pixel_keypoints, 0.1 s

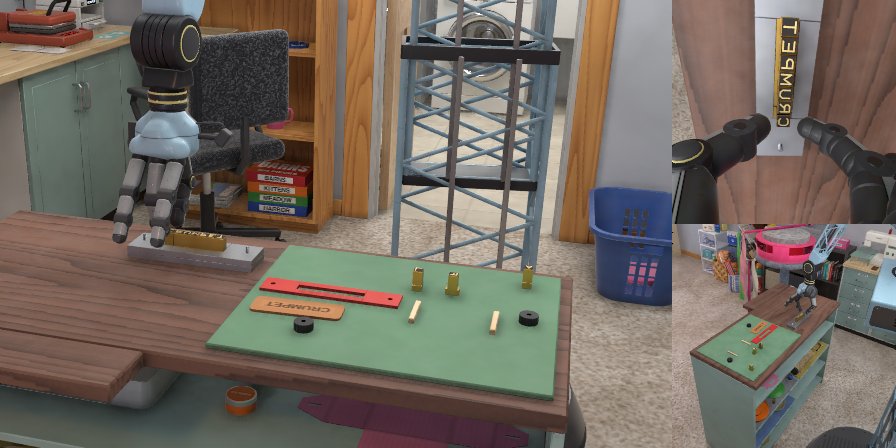R -264 -9 1424, -3 96 29, -24 28 -93, 25, tips 0 -25 176, 30 111 167, 0 23 178, -30 111 168. Camera 1359, 3 -94 -35

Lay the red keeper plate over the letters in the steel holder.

R339364491347469493333482489t500499500i500511491m500500500r500513490
